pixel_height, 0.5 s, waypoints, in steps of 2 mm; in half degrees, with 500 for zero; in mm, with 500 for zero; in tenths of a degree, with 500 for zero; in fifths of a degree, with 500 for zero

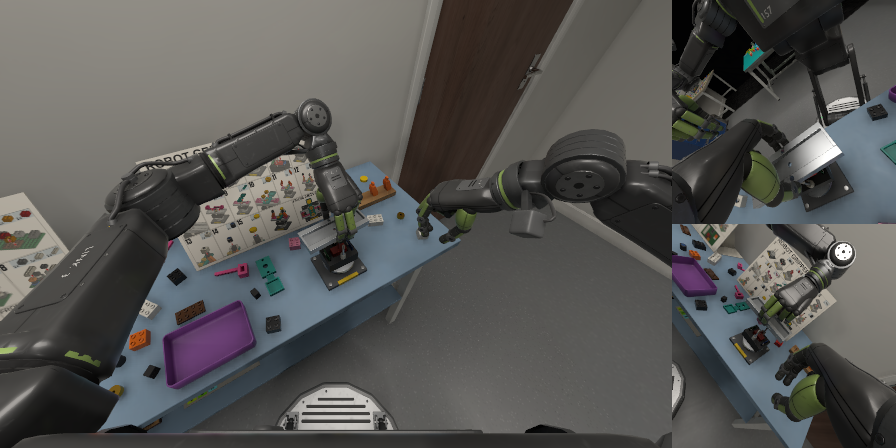R 192 359 289, 0 100 1, -77 -1 64, 18, tips 15 31 124, 24 63 125, 6 63 125, -10 40 66, -21 39 59. L -4 409 350, 0 100 0, -54 0 84, 52, tips 15 -13 124, 24 -80 126, 6 -80 125, -10 -43 56, -22 -42 51. Base. Head 0 49. Camera 1400, 0 75 66, 100 0 0

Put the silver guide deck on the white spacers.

R497251521499500500500t500500501i500499500m500500500r500499499l501500500 L338231485500506500486t502466492i499516497m500518496r500500500l500500500 B500500500 E500500
